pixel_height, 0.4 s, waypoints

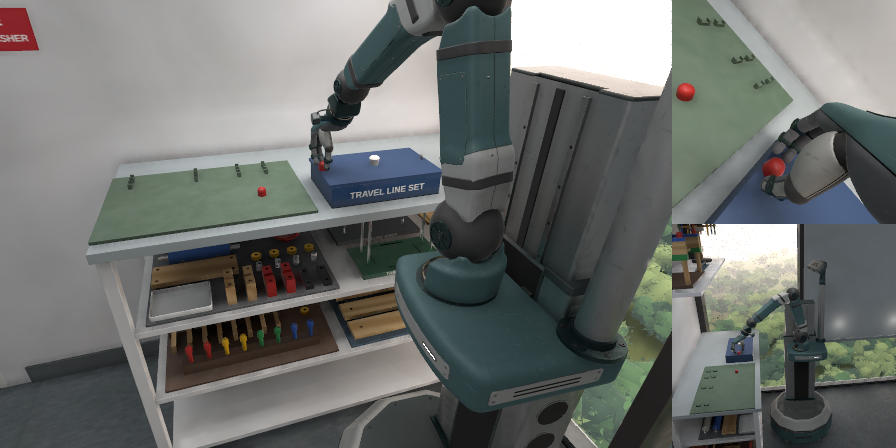R -32 373 996, -1 100 0, -46 0 89, 29, tips 15 25 125, 24 69 126, 6 69 126. Base. Camera 460, 0 49 87, 100 -1 0

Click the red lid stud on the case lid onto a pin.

R322155104505500503499t500500500i500499500m500501500 B500500500
